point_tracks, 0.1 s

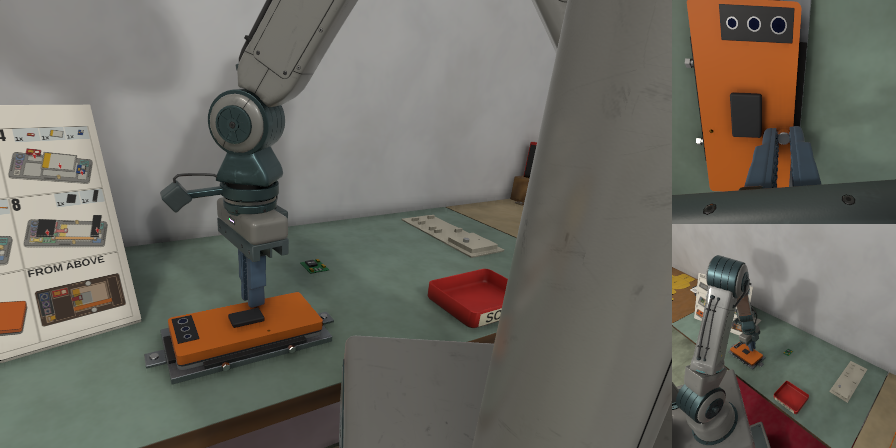R -110 92 555, -4 94 34, -57 -31 76, 10. Base. Camera 325, 5 -94 -34
0: (249.4, 206.1, 0.514)
1: (256.7, 297.4, 0.544)
2: (247.0, 287.5, 0.567)
base: (0.000, 0.000, 0.000)

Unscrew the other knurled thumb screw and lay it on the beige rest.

0: (249.8, 208.0, 0.516)
1: (260.7, 296.1, 0.553)
2: (244.1, 291.4, 0.562)
